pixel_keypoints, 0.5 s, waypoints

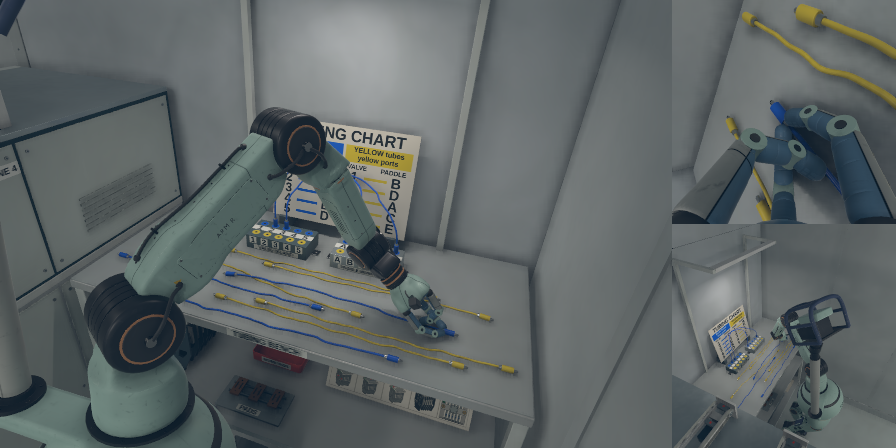R 244 238 1014, 69 72 7, -62 53 58, 17, tips 0 28 102, 9 4 144, -10 5 145. Base. Camera 712, 4 -87 -49

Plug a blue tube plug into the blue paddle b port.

R570596499608650504601656495t500500498i485492490m515492490 B500500500
